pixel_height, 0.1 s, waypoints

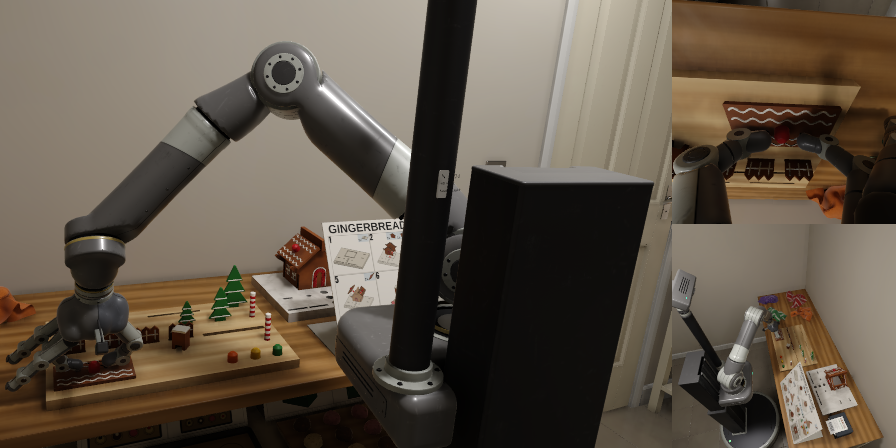R -404 558 942, -17 94 29, -89 -2 -45, 30, tips 0 -28 158, 30 125 157, 0 26 161, -30 125 157. Base. Camera 594, 2 26 96, 100 -7 0

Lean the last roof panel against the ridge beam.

R092364037500500499501t500499500i500500500m500500500r500500500 B500500500
